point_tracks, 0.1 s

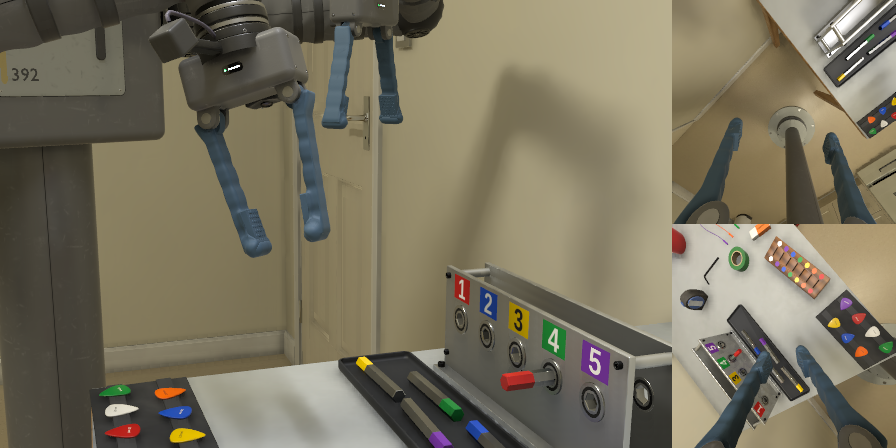R -43 6 645, 25 97 -3, -93 25 28, 38. L 37 -139 993, 0 98 18, -56 15 -82, 124. Camera 313, 0 -98 -18
0: (248.6, 93.6, 0.648)
1: (315.5, 221.5, 0.637)
2: (253.3, 238.4, 0.653)
10: (363.9, 21.4, 0.972)
11: (332.4, 118.4, 0.935)
12: (391.0, 114.3, 1.052)

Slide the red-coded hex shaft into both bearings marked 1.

0: (277.7, 113.5, 0.657)
1: (353.1, 235.0, 0.651)
2: (288.5, 255.8, 0.644)
10: (364.1, 21.4, 0.972)
11: (332.5, 118.4, 0.935)
12: (391.0, 114.4, 1.052)
